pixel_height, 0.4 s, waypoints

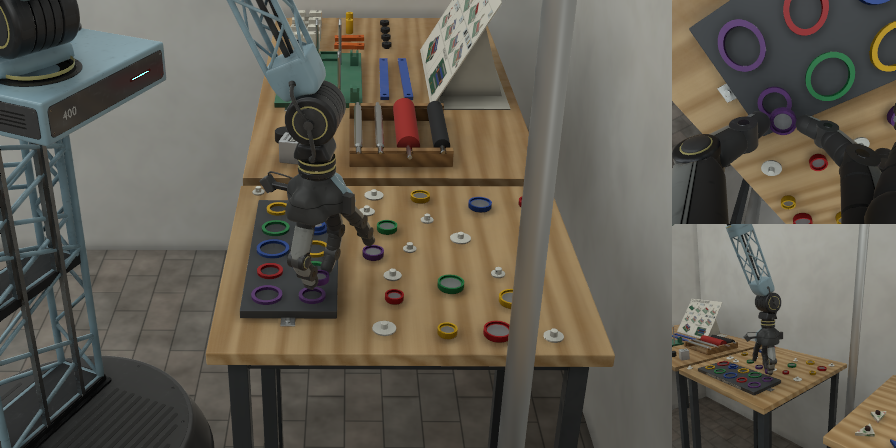R -30 866 1400, 1 100 0, 50 -1 86, 28, tips 0 -28 176, 30 115 164, 0 23 178, -30 115 164. Camera 934, 0 49 87, 100 0 0

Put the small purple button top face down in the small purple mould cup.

R312276053500500501485t500502499i500500500m500497499r500500500
